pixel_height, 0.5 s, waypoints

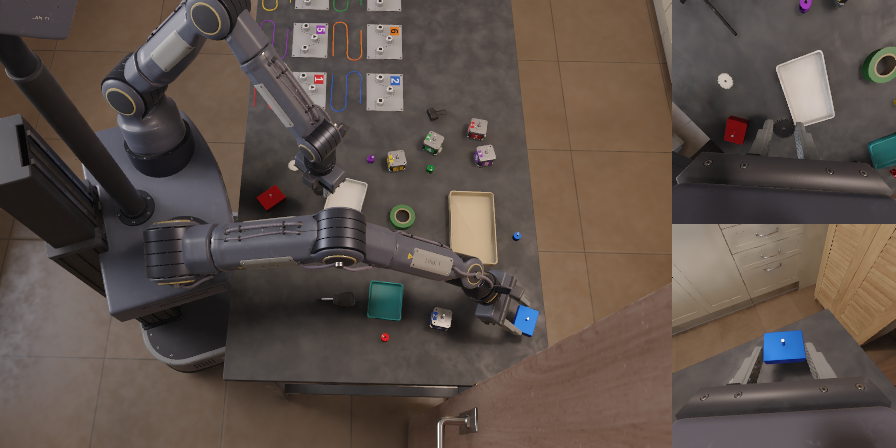R 416 1316 299, 69 66 -28, -38 0 -93, 59. L -33 1270 598, -1 100 0, 78 1 -63, 31. Base. Camera 1382, 0 93 37, 100 0 0

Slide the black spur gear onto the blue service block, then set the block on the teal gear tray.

R462283081500436501490 L361195130500484499469 B500500500
